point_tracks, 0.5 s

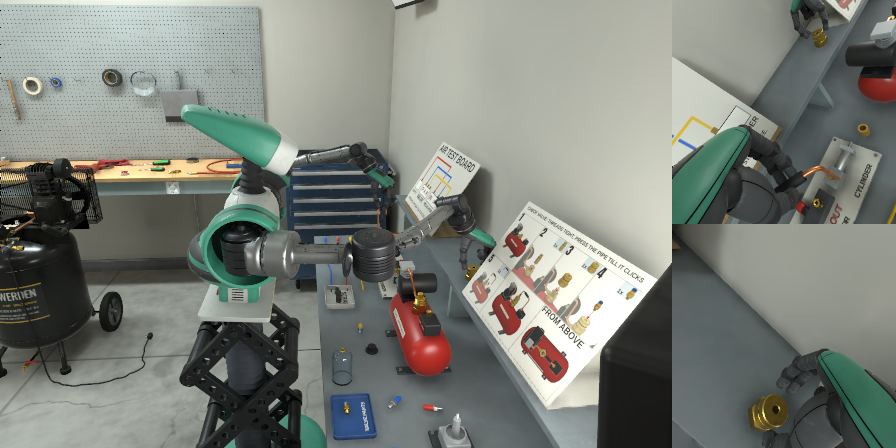R 403 117 1247, -1 93 37, 97 -8 22, 48, tips 15 15 124, 24 78 125, 6 78 125, -10 41 65, -21 39 60. L 169 -67 1569, 1 93 37, -89 -16 42, 8, tips 15 -35 124, 23 -58 125, 6 -58 125, -10 -43 56, -22 -42 51. Base. Camera 818, 0 -93 -37
0: (479.5, 225.0, 1.203)
1: (463.3, 264.4, 1.240)
2: (484.4, 262.1, 1.255)
3: (0.015, 0.015, 0.124)
4: (0.024, 0.078, 0.125)
5: (0.006, 0.078, 0.125)
6: (-0.010, 0.041, 0.065)
7: (-0.021, 0.039, 0.060)
10: (382.4, 172.8, 1.524)
11: (377.6, 204.2, 1.574)
12: (384.9, 205.3, 1.563)
13: (0.015, -0.035, 0.124)
14: (0.023, -0.058, 0.125)
15: (0.006, -0.058, 0.125)
16: (-0.010, -0.043, 0.056)
17: (-0.022, -0.042, 0.051)
base: (0.000, 0.000, 0.000)

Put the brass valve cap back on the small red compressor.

0: (478.9, 229.8, 1.208)
1: (462.9, 269.0, 1.246)
2: (483.8, 266.6, 1.261)
4: (0.024, 0.077, 0.125)
5: (0.006, 0.077, 0.125)
7: (-0.021, 0.039, 0.059)
10: (382.3, 172.7, 1.524)
11: (378.6, 204.3, 1.573)
12: (383.7, 205.1, 1.564)
13: (0.017, -0.048, 0.120)
14: (0.023, -0.051, 0.123)
15: (0.005, -0.052, 0.123)
